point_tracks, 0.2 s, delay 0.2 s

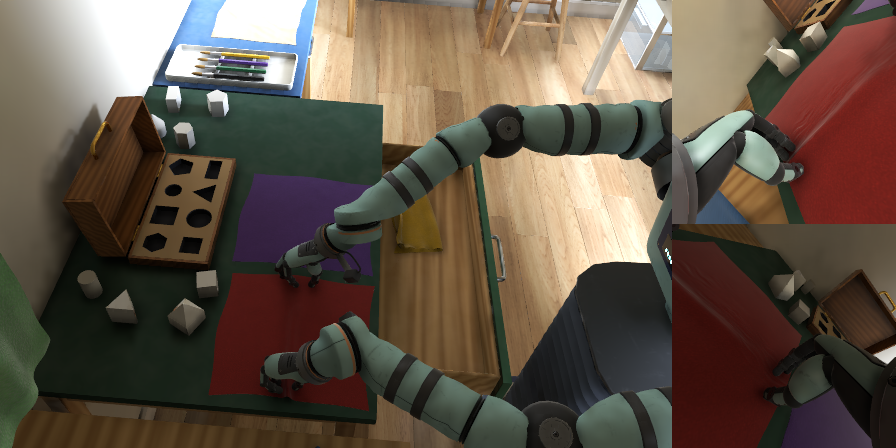R -69 111 1091, -5 65 76, -99 -10 2, 24, tips 13 18 105, 17 47 105, 4 63 105. L -89 270 954, -6 64 76, 99 11 -1, 15, tips 13 -19 104, 18 -49 106, 3 -44 106. Base. Camera 1728, 5 -65 -76
0: (299.6, 241.9, 1.000)
1: (310.6, 281.9, 1.091)
2: (287.9, 279.5, 1.091)
3: (0.013, 0.018, 0.105)
4: (0.017, 0.047, 0.105)
5: (0.004, 0.063, 0.105)
10: (281.4, 349.2, 0.863)
11: (292.4, 384.1, 0.954)
12: (271.7, 381.8, 0.954)
13: (0.013, -0.019, 0.104)
14: (0.018, -0.049, 0.106)
15: (0.003, -0.044, 0.106)
base: (0.000, 0.000, 0.000)

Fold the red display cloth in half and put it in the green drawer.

0: (299.3, 243.2, 1.003)
1: (308.9, 282.8, 1.094)
2: (288.6, 280.6, 1.095)
3: (0.013, 0.019, 0.105)
4: (0.017, 0.040, 0.104)
5: (0.004, 0.062, 0.105)
10: (281.1, 350.9, 0.866)
11: (288.1, 385.1, 0.957)
12: (276.3, 383.8, 0.957)
13: (0.014, -0.043, 0.096)
14: (0.016, -0.031, 0.098)
15: (0.004, -0.035, 0.101)
